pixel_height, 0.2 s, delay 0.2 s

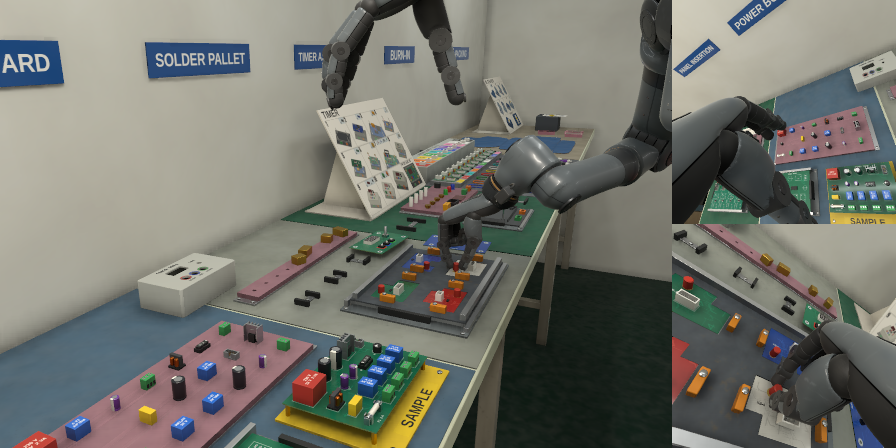R 219 368 954, -3 100 -2, -80 -1 60, 0, tips 17 36 124, 24 57 125, 6 45 64, -14 43 57. L 60 38 567, 0 100 0, 100 0 -3, 96, tips 17 13 122, 29 -106 123, 6 -107 125, -18 -107 121. Base. Camera 401, 0 30 96, 100 1 0

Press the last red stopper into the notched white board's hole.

R456260033500500500504t500497500i500503500m500500500r500500500 L395091363
